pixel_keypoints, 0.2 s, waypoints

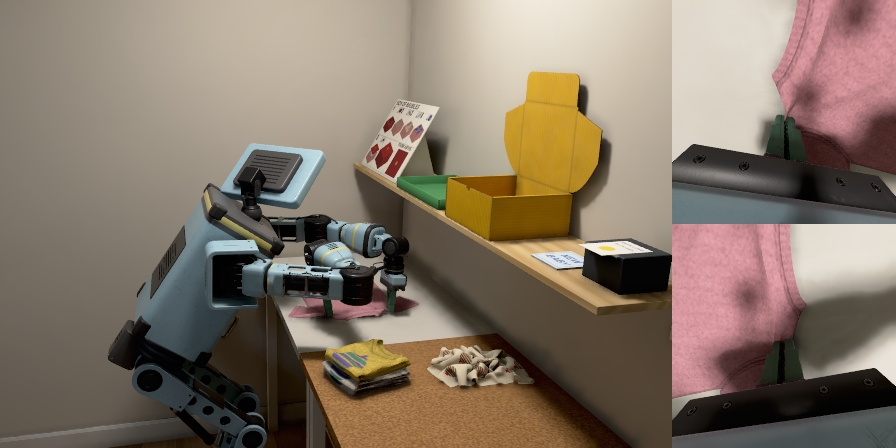R -22 288 2107, 17 96 22, 29 17 -94, 4. L 181 280 2152, -7 98 17, -29 -18 94, 3. Base. Camera 1636, 1 -97 -25

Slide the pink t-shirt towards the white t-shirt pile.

R486578500491628502494632497 L556571500553623498554624502 B500472500
